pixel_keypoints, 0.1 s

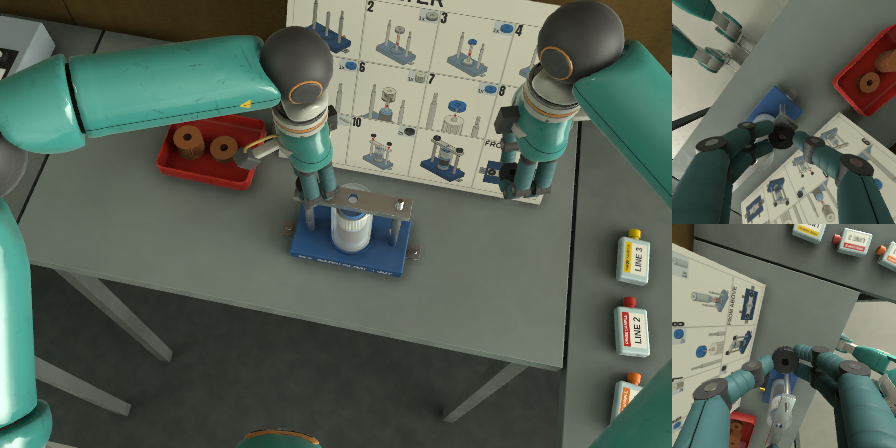R 216 -66 781, 0 40 92, 12 91 -40, 20, tips 0 -19 145, 12 18 146, -12 17 146. L -38 -58 830, 0 40 92, -45 -82 36, 19, tips 0 18 144, 12 -19 146, -12 -18 146. Base. Camera 905, 0 -41 -91

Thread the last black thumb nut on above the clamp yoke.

R706331490674402487680428495t500519493i500485495m500485494 L466359503471420500470445505t500475488i500521491m500521491 B500500500
